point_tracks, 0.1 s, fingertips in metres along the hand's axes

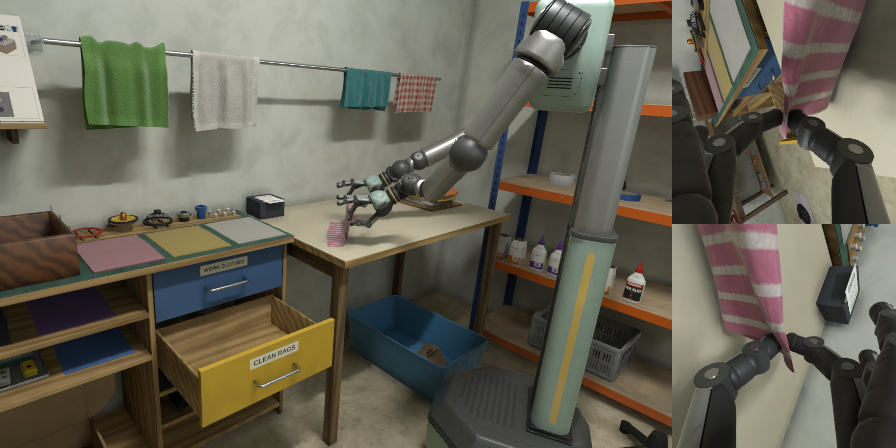R 58 -94 1796, -85 51 16, -53 -81 -22, 0, tips 0 -11 144, 23 78 145, 0 7 146, -23 78 145. L 57 -15 1541, -85 51 15, 53 81 24, 1, tips 0 11 144, 23 -88 141, 0 -8 146, -23 -78 145. Base. Camera 1286, 6 -96 -29
0: (375.1, 183.8, 1.777)
1: (350.7, 201.6, 1.798)
2: (348.1, 197.5, 1.793)
3 thumb: (0.000, -0.011, 0.144)
4 index: (0.023, 0.078, 0.145)
5 middle: (0.000, 0.007, 0.146)
6 ring: (-0.023, 0.078, 0.145)
10: (381.9, 200.8, 1.523)
11: (353.2, 221.1, 1.543)
12: (350.1, 216.3, 1.538)
13 thumb: (0.000, 0.011, 0.144)
14 index: (0.023, -0.088, 0.141)
15 middle: (0.000, -0.008, 0.146)
16 ring: (-0.023, -0.078, 0.145)
base: (0.000, 0.000, 0.000)

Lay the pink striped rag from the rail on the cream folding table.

0: (378.9, 187.6, 1.781)
1: (354.5, 205.3, 1.802)
2: (351.9, 201.2, 1.798)
3 thumb: (0.000, -0.002, 0.140)
5 middle: (0.000, -0.007, 0.139)
10: (386.6, 205.0, 1.527)
11: (358.0, 225.3, 1.548)
12: (355.0, 220.4, 1.543)
13 thumb: (0.000, 0.002, 0.140)
14 index: (0.023, -0.089, 0.140)
15 middle: (0.000, 0.006, 0.139)
16 ring: (-0.023, -0.078, 0.144)
